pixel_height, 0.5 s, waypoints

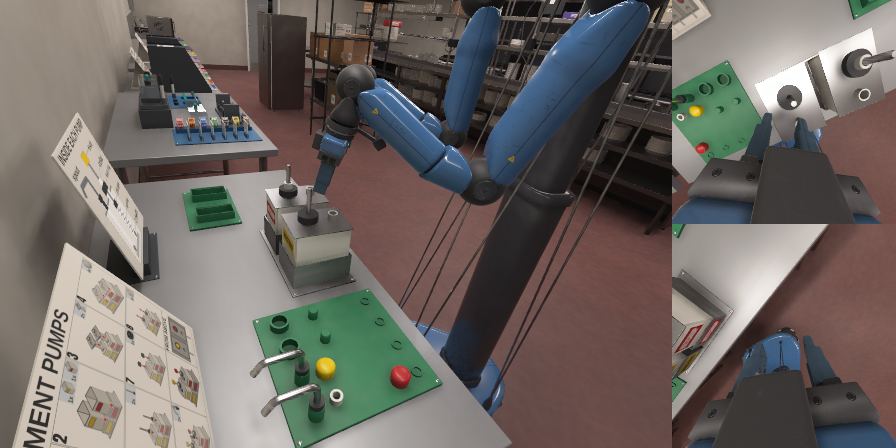R 64 365 1117, -16 99 4, 21 -1 98, 54. L -2 323 703, -22 97 5, 19 -1 98, 34. Base. Camera 589, 5 52 85, 100 -9 0

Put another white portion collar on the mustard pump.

R344145224500500500500 L334262176499479497500 B500500500
